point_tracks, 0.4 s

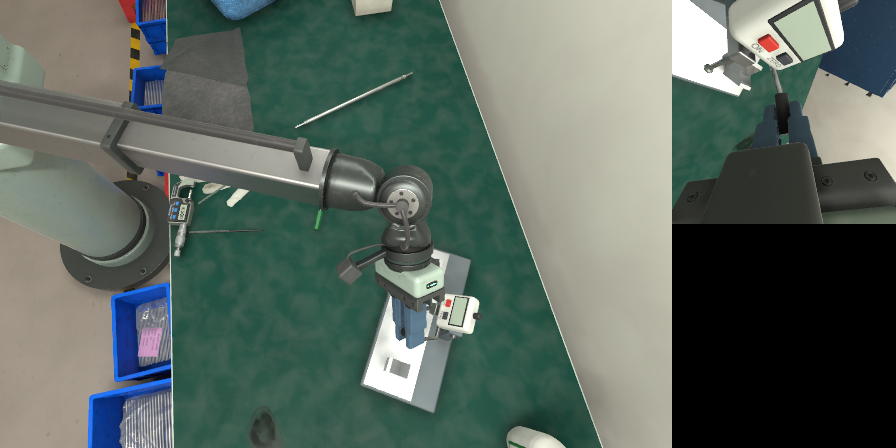R 110 164 578, 10 92 37, 49 28 -82, 14. Camera 781, -2 -36 -93
0: (406.5, 261.7, 0.534)
1: (401.6, 327.3, 0.592)
2: (416.2, 338.8, 0.565)

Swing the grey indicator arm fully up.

0: (432.7, 263.9, 0.514)
1: (419.5, 334.4, 0.566)
2: (431.5, 340.6, 0.553)
